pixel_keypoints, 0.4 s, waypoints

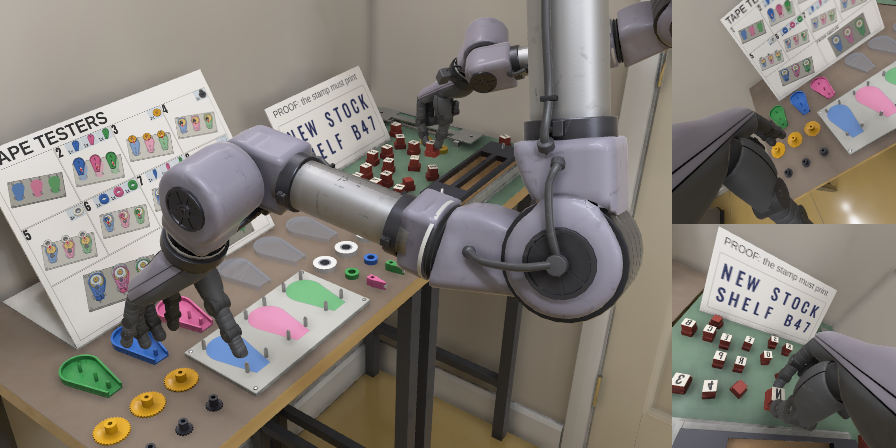R 183 -159 1458, -2 92 40, -53 -35 78, 3, tips 14 33 124, 21 58 126, 5 44 63, -12 42 57, -28 39 51. L -151 125 855, 20 88 43, 80 11 -60, 96, tips 15 12 123, 26 -105 124, 5 -106 125, -16 -106 122, -40 -102 103. Base. Camera 708, -2 -86 -51

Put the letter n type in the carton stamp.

R641268530641361528635358525t503512497i499488496m500500500r500501499l500501499 L333525500402682500330651500 B500500500
